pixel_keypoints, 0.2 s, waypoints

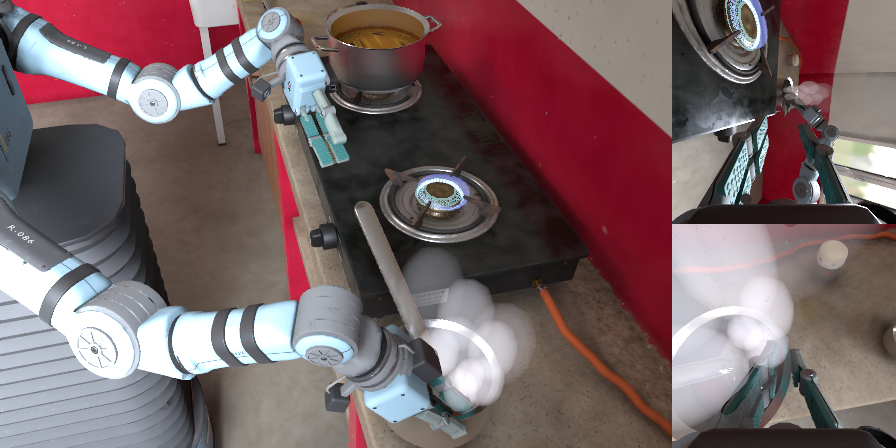R 134 224 726, 61 55 56, 7 67 -74, 15. L -3 -121 931, 38 84 -38, 13 -46 -88, 42. Camera 739, -1 -74 -67

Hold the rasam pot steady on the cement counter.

R556720500611772492614796507 L465277507495347507490384507
